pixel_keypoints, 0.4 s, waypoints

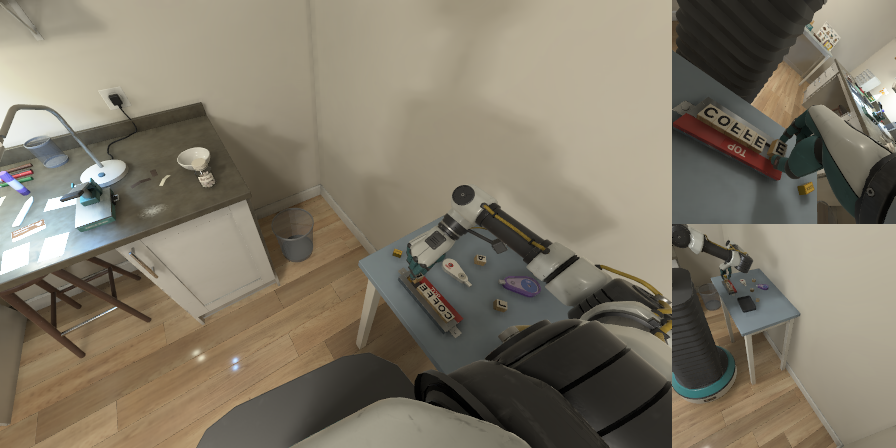R 221 135 702, -12 69 71, -85 30 -44, 12, tips 15 27 125, 15 63 125, 7 45 62, -10 43 56, -22 42 51. Base. Head -23 50. Camera 1519, 0 -64 -77

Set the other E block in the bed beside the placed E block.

R598536502584575499578580507t501514496i502487496m500500500r500500500l501499500 B500500500
